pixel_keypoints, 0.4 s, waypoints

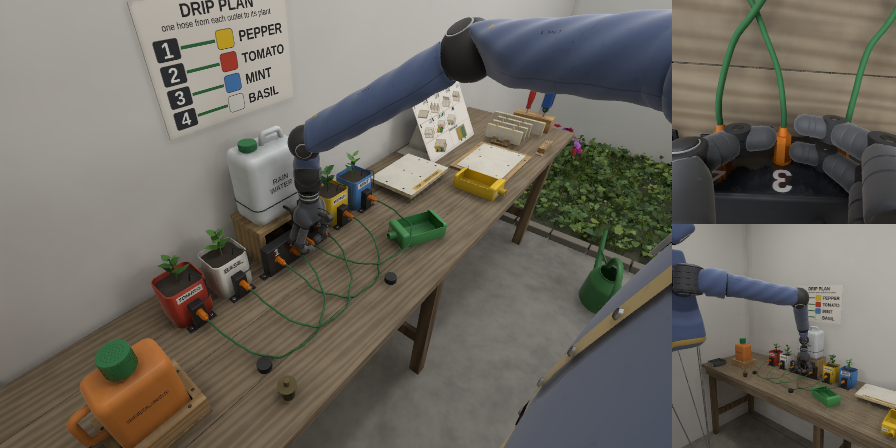R -76 68 1168, 1 79 61, -67 46 -58, 14, tips 0 -19 158, 15 19 160, -15 16 159. Base. Camera 1566, -2 -79 -61

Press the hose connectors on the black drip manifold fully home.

R474474479483514486470528474t500486502i500508500m500516501 B500500500
